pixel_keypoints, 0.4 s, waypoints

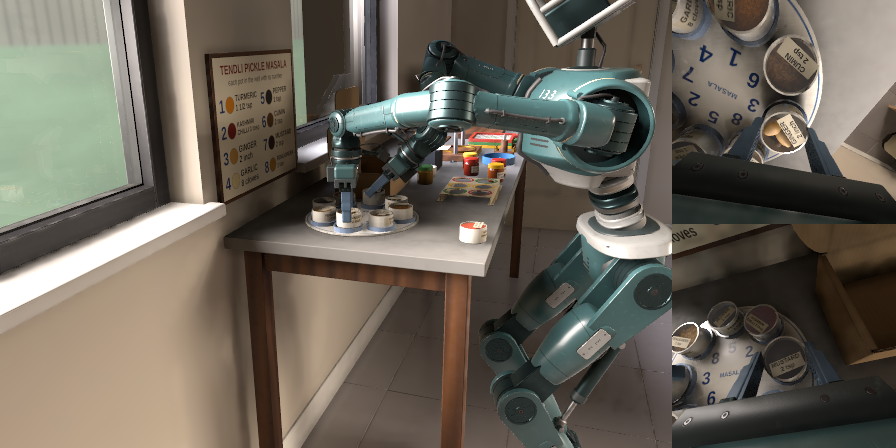R 101 -92 1541, -64 62 45, 35 -28 89, 57. L 28 -26 1367, 3 95 30, -10 30 -95, 57. Base. Camera 431, -3 -95 -30

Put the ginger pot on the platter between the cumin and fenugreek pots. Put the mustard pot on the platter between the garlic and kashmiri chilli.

R569405501533455504541446499 L510411501510492504512479499 B500500500
